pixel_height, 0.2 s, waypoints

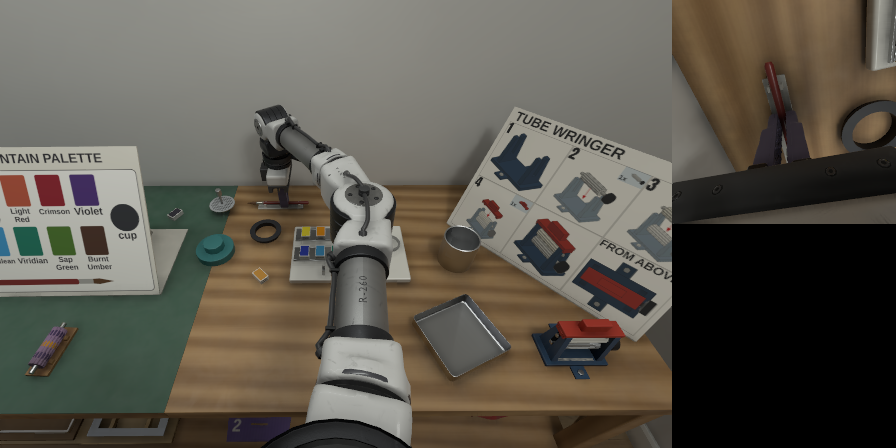R -136 576 664, 1 100 0, 1 0 -100, 8. Base. Head 0 45. Camera 595, 0 71 71, 100 0 0

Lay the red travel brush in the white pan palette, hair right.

R283197031500502500493 B500500500
